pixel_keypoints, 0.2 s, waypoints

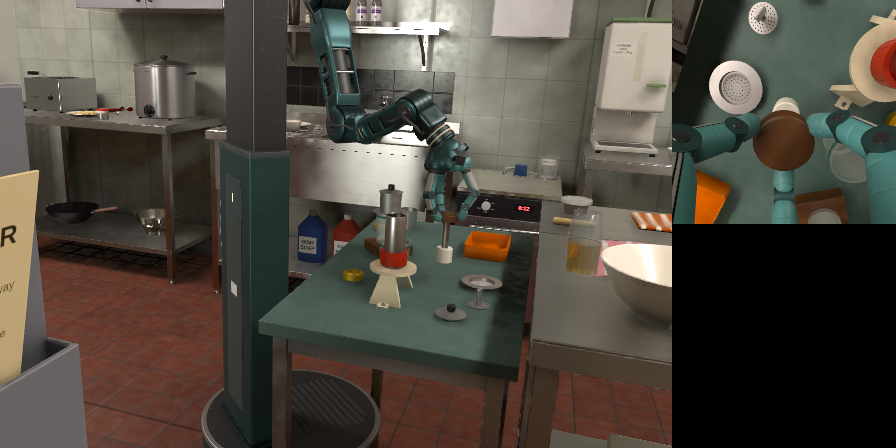R 241 -22 1318, 2 99 10, -92 -2 38, 42, tips 0 -29 152, 25 14 152, -26 15 152. Base. Camera 1278, 3 -96 -26

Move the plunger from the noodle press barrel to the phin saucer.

R608414504620496506598495502t500519492i476487488m525485487 B500500500
